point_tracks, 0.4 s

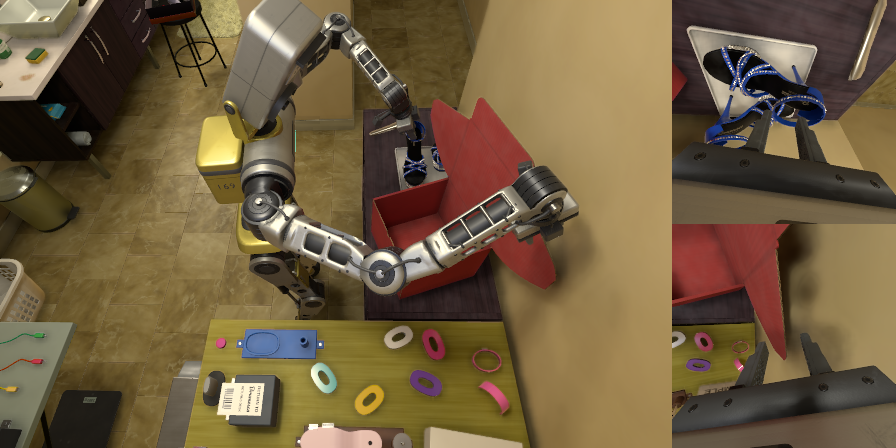R 425 17 754, 48 34 81, 83 -47 -29, 46. L 265 -322 1264, 44 30 85, 0 -94 33, 34. Base. Camera 1113, -5 -53 -85
0: (539.6, 209.5, 0.657)
1: (525.4, 238.6, 0.764)
2: (557.1, 223.7, 0.745)
10: (401.6, 110.5, 1.162)
11: (410.9, 123.2, 1.272)
12: (412.1, 136.6, 1.255)
base: (0.000, 0.000, 0.000)

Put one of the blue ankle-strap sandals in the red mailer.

0: (539.8, 209.6, 0.658)
1: (525.5, 238.7, 0.764)
2: (557.3, 223.8, 0.745)
10: (406.9, 122.4, 1.204)
11: (415.6, 133.7, 1.314)
12: (416.8, 146.8, 1.296)
